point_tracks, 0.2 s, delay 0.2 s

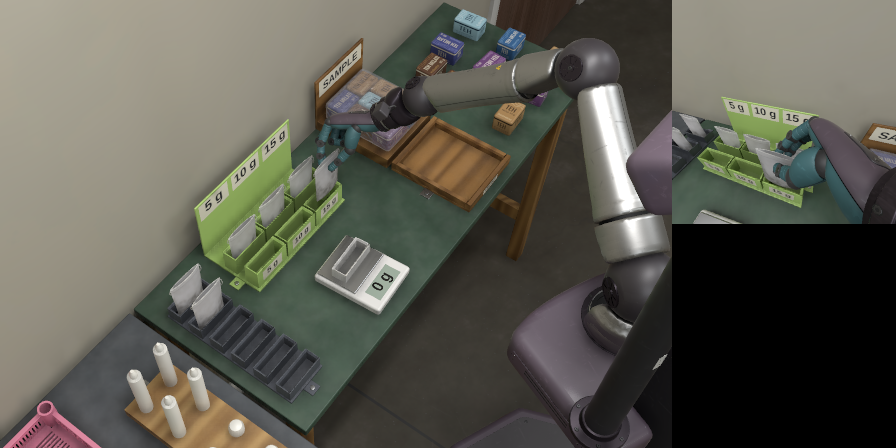R -17 -124 1734, -40 84 38, -81 -51 29, 5, tips 15 35 124, 23 55 125, 7 55 126, -10 42 58, -22 42 52. Base. Camera 1497, 0 -59 -81
0: (351.0, 108.0, 1.689)
1: (331.7, 164.2, 1.731)
2: (321.6, 158.1, 1.738)
3: (0.015, 0.035, 0.124)
4: (0.023, 0.055, 0.125)
5: (0.007, 0.055, 0.126)
6: (-0.010, 0.042, 0.058)
7: (-0.022, 0.042, 0.052)
base: (0.000, 0.000, 0.000)

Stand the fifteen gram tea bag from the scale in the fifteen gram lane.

0: (348.2, 108.3, 1.704)
1: (327.0, 162.8, 1.748)
2: (319.2, 157.7, 1.754)
3: (0.016, 0.043, 0.122)
4: (0.023, 0.052, 0.124)
5: (0.006, 0.051, 0.124)
6: (-0.011, 0.042, 0.058)
7: (-0.021, 0.042, 0.052)
